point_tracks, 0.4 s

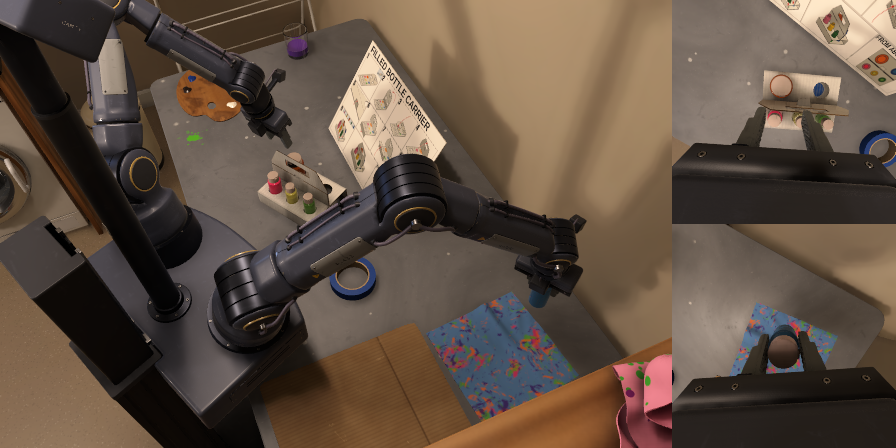R 416 122 1197, 23 40 89, 80 44 -40, 36. L -140 -211 1473, 23 41 88, 78 46 -42, 46. Base. Camera 1250, -8 -60 -80
0: (548.2, 263.5, 1.091)
1: (529.7, 277.3, 1.209)
2: (556.2, 290.7, 1.186)
10: (261.4, 109.3, 1.367)
11: (288.1, 142.6, 1.459)
12: (268.3, 131.9, 1.487)
base: (0.000, 0.000, 0.000)

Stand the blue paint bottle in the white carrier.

0: (524.3, 230.1, 1.095)
1: (499.6, 250.2, 1.209)
2: (526.8, 252.6, 1.202)
10: (237.2, 79.4, 1.408)
11: (264.5, 113.6, 1.501)
12: (245.7, 103.6, 1.528)
